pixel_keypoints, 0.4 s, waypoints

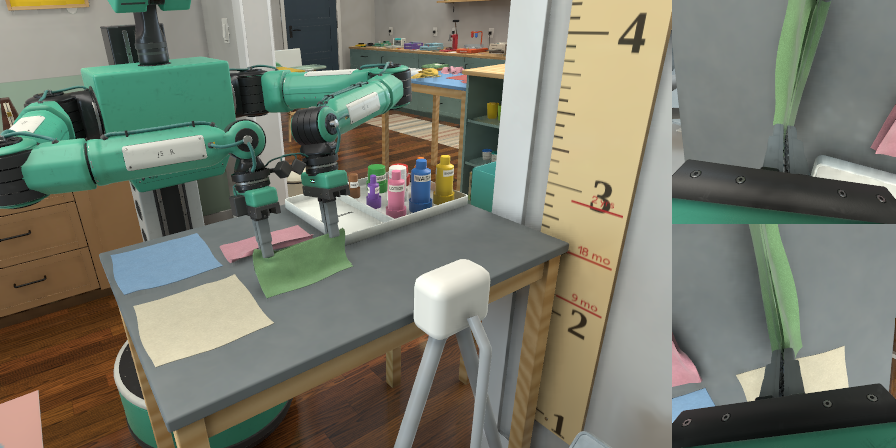R -132 49 913, 16 96 23, 49 13 -86, 2. L -8 14 973, 15 96 22, -50 -12 86, 3. Base. Camera 489, -5 -91 -41

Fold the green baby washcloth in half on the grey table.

R412453535425543521428544527 L478430534487514526494516521 B500500500
